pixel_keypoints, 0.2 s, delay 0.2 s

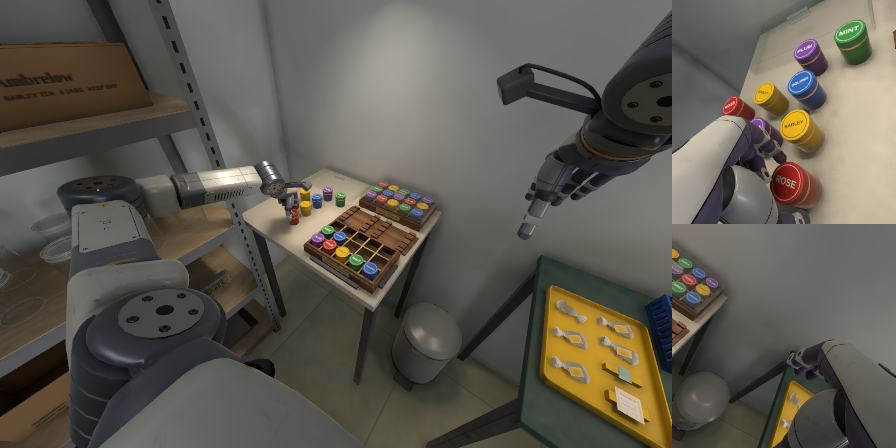R 301 -20 344, 0 76 65, 64 -50 58, 96, tips 15 -12 123, 21 106 124, 4 106 125, -13 107 122, -28 104 102. L -158 -42 815, 0 76 64, -11 64 -76, 34, tips 15 -13 124, 15 -80 125, 7 -44 74, -10 -40 66, -21 -39 59. Base. Camera 543, 0 -76 -65

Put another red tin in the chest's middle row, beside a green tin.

R750360500 L451438500454486505458476495t500494500i500507500m500500500r500500500l500500500
